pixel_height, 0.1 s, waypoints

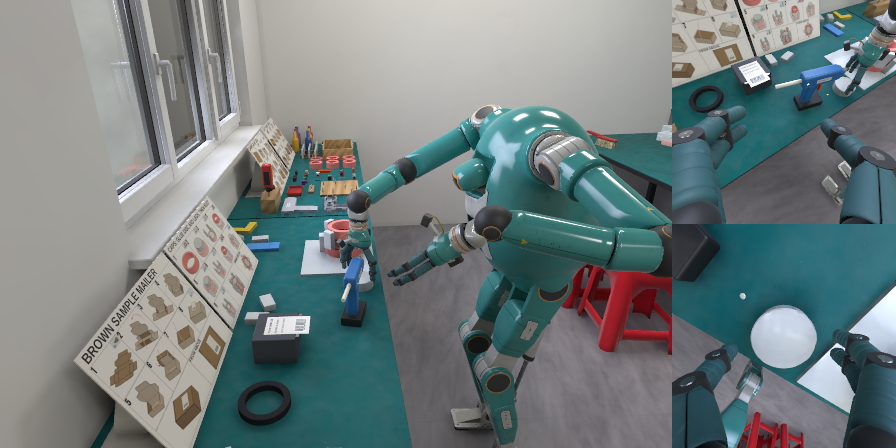R 47 702 1280, -1 100 -1, -64 0 77, 105, tips 0 -61 146, 12 61 147, -12 61 147. L 141 493 902, -64 63 44, 57 0 82, 82, tips 0 50 146, 12 -49 146, -12 -49 147. Base. Camera 761, -2 39 92, 100 4 0

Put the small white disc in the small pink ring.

R359275037500500500501t500500500i500500500m500500500 L406267267500499501500t500500500i500500500m500499500 B500500500
